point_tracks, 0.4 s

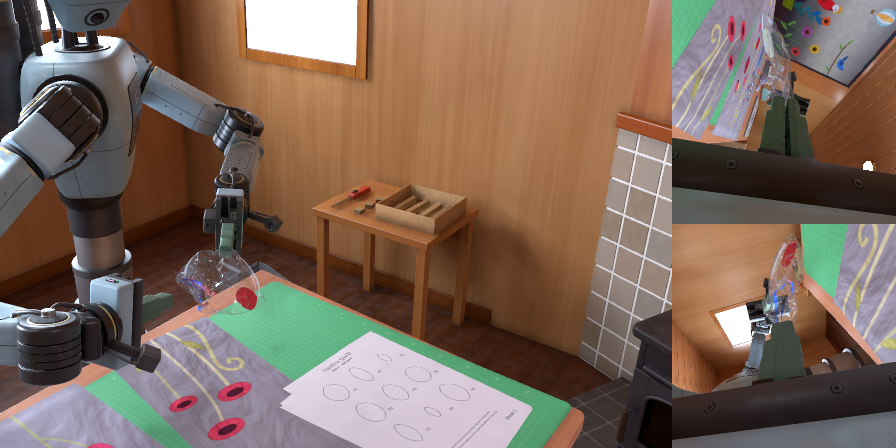R -247 111 992, 40 -15 90, -10 97 21, 0. L -186 42 1178, 8 47 -88, 9 -88 -47, 2. Camera 661, 1 -91 -42
0: (102.4, 324.9, 0.884)
1: (162.0, 294.2, 0.990)
2: (161.3, 307.6, 0.994)
10: (229.0, 214.7, 1.283)
11: (225.2, 242.1, 1.173)
12: (225.0, 253.2, 1.183)

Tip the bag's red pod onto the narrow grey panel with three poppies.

0: (102.2, 325.0, 0.884)
1: (161.8, 294.3, 0.990)
2: (161.1, 307.6, 0.994)
10: (236.0, 197.6, 1.252)
11: (227.3, 239.7, 1.156)
12: (231.0, 248.2, 1.169)
